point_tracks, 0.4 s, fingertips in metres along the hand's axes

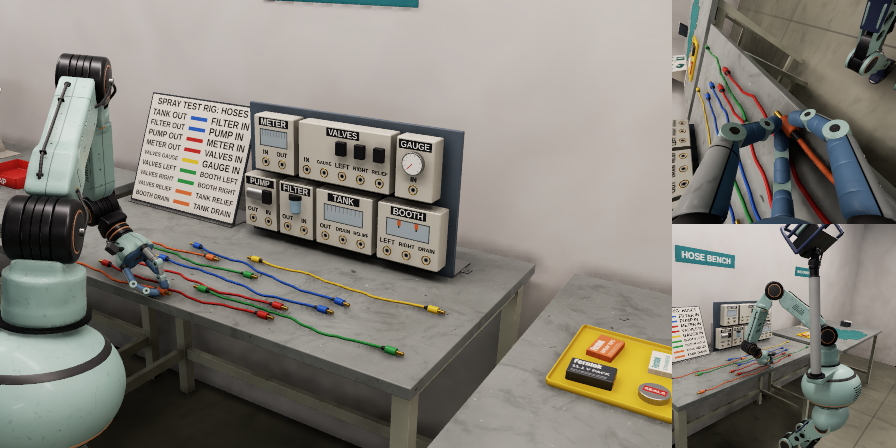R -406 146 1690, 64 74 -21, -51 62 60, 9, tips 0 -11 146, 16 5 147, -9 2 144. Base. Camera 748, 1 -94 -35
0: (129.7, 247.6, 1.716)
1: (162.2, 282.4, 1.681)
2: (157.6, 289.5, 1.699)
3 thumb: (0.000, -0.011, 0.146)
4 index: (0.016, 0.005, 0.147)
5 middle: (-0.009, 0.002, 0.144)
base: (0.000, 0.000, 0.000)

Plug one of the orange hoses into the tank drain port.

0: (132.6, 234.8, 1.709)
1: (164.5, 270.6, 1.678)
2: (161.3, 275.6, 1.689)
3 thumb: (0.000, -0.009, 0.146)
4 index: (0.002, 0.001, 0.141)
5 middle: (0.007, 0.000, 0.135)
